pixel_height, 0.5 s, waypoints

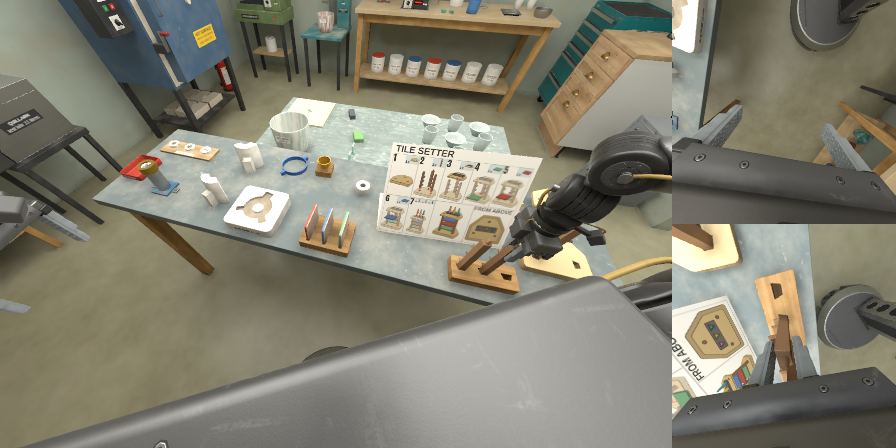R 452 516 280, 0 100 0, -24 0 -97, 25. L -452 327 149, 0 100 0, -10 0 -100, 110. Base. Camera 671, 0 81 58, 100 0 0

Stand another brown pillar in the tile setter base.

R514248174500500500484 L048267345 B500500500
